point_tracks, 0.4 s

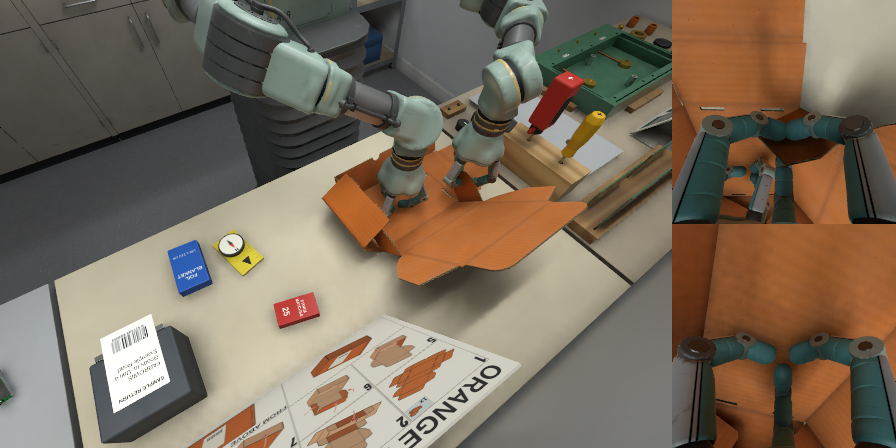R 132 -37 722, 0 55 83, 47 73 -49, 15, tips 0 -17 126, 13 6 126, -13 6 126. L 272 -90 695, -2 57 82, 91 35 -22, 2, tips 0 9 131, 6 -2 130, -9 -6 131. Base. Camera 578, 1 -55 -84
0: (402.0, 170.2, 0.622)
1: (388.6, 201.3, 0.730)
2: (397.1, 212.0, 0.713)
3: (0.000, -0.017, 0.126)
4: (0.013, 0.006, 0.126)
5: (-0.013, 0.006, 0.126)
10: (480.4, 138.8, 0.597)
11: (463.5, 183.4, 0.693)
12: (453.8, 180.3, 0.698)
13: (0.000, 0.009, 0.131)
14: (0.006, -0.002, 0.130)
15: (-0.009, -0.006, 0.131)
base: (0.000, 0.000, 0.000)

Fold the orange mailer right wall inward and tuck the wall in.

0: (400.2, 175.0, 0.633)
1: (385.2, 202.6, 0.745)
2: (396.9, 217.8, 0.721)
3: (0.000, -0.023, 0.132)
4: (0.019, 0.011, 0.132)
5: (-0.019, 0.011, 0.132)
10: (468.4, 135.7, 0.638)
11: (452.0, 183.3, 0.724)
12: (441.7, 179.8, 0.728)
13: (0.000, -0.004, 0.120)
14: (-0.011, 0.006, 0.114)
15: (0.012, 0.007, 0.112)
